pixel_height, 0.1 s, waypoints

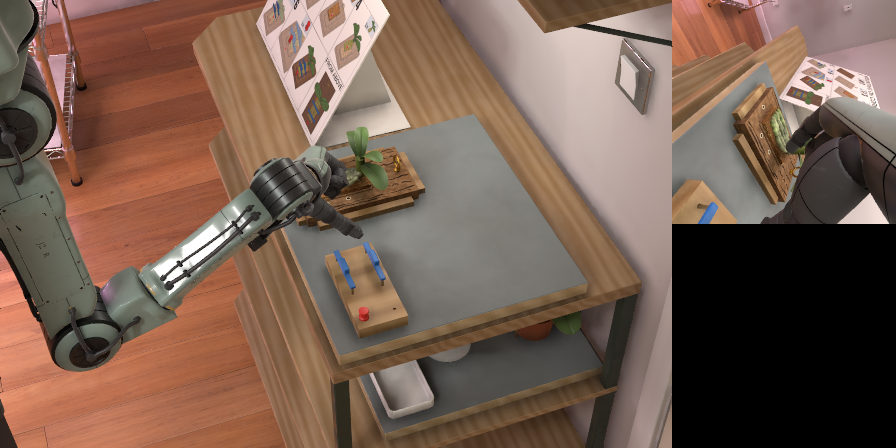R -41 1261 1289, 57 79 21, -33 -1 94, 63, tips 19 0 149, 19 112 150, 8 52 89, -13 48 80. Base. Camera 1372, -3 71 70, 100 4 0

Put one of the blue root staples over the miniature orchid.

R339229109501502495501t500500500i500500500m500500499r500500499 B500500500
